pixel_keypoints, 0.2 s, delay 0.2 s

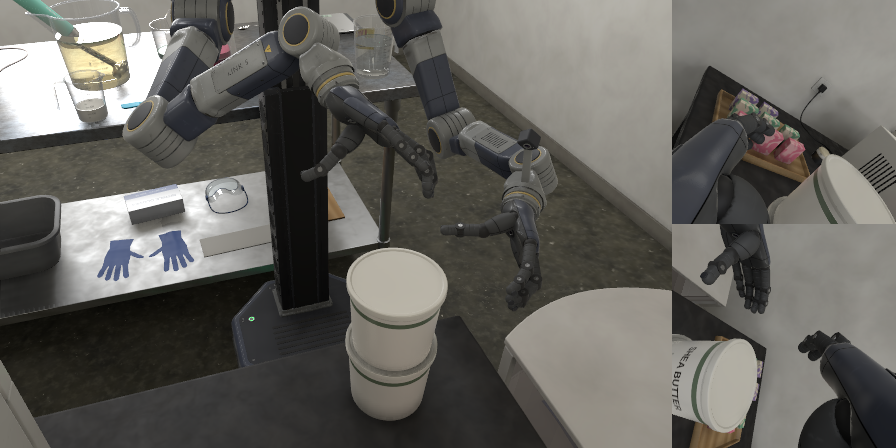R 38 -41 737, -18 98 -12, 96 14 -25, 96, tips 15 -36 106, 21 130 107, 4 131 108, -13 131 104, -30 124 85. L 197 54 795, -88 43 -22, -44 -55 71, 96, tips 15 29 114, 21 -122 114, 4 -123 115, -13 -123 111, -28 -117 92. Camera 750, 0 -79 -61

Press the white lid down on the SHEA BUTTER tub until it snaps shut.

R540319502483438503567455503t500500499i500500499m500499500r500500500l500501498 L706498500616517500666589500t499500499i500500500m500500500r500500499l500498498
